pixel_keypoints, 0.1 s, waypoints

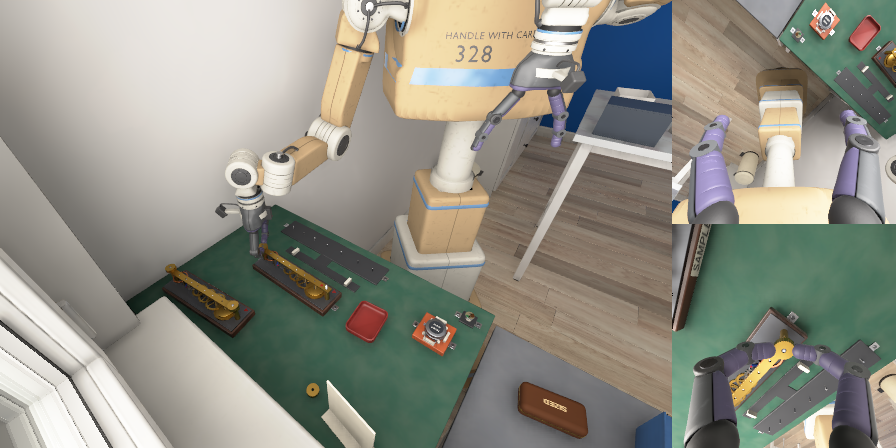R -189 63 806, 3 76 65, 4 -65 76, 17, tips 0 -17 130, 0 17 130. L 333 -151 570, 3 77 64, -100 5 -2, 126, tips 0 75 146, 0 -74 147. Base. Camera 1448, -2 -77 -64

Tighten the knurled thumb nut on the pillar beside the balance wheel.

R418479501425539507429530493t500515491i500477486 L705270500640379500718373500
